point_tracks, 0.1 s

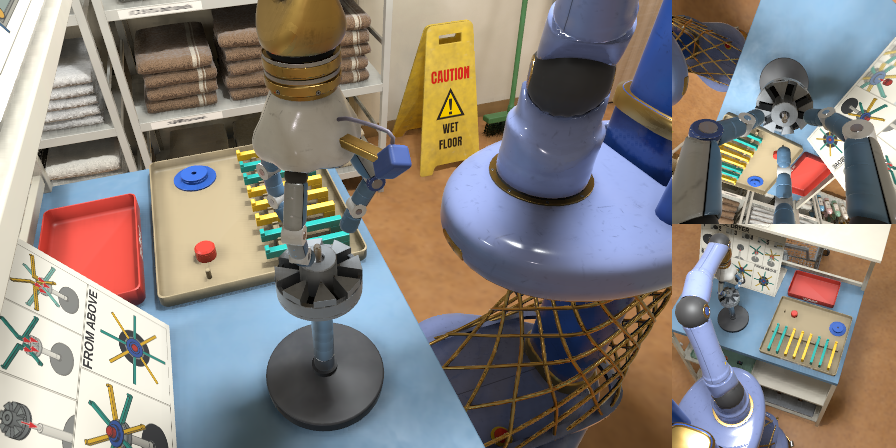R -21 4 499, 3 76 65, -95 22 -21, 53, tips 0 -34 146, 30 17 146, -31 18 147. Base. Camera 585, -2 -75 -66
0: (305.2, 116.2, 0.421)
1: (349.4, 218.9, 0.507)
2: (276.6, 235.4, 0.491)
3: (0.000, -0.034, 0.146)
4: (0.030, 0.017, 0.146)
5: (-0.031, 0.018, 0.147)
base: (0.000, 0.000, 0.000)

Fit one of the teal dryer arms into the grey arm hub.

0: (297.5, 82.1, 0.446)
1: (338.1, 181.8, 0.536)
2: (274.2, 203.9, 0.512)
3: (0.000, -0.033, 0.146)
5: (-0.029, 0.017, 0.147)
